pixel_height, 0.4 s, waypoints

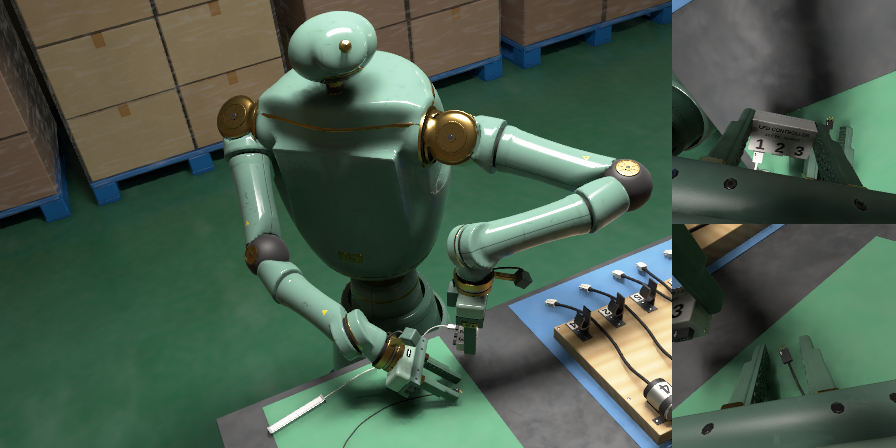R 65 995 839, 80 57 -20, -24 0 -97, 32. L 114 934 905, -5 100 0, -28 -1 -96, 59. Camera 1011, -9 58 81, 99 15 0

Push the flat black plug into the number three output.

R451386014500500500500 L471333078500500500490
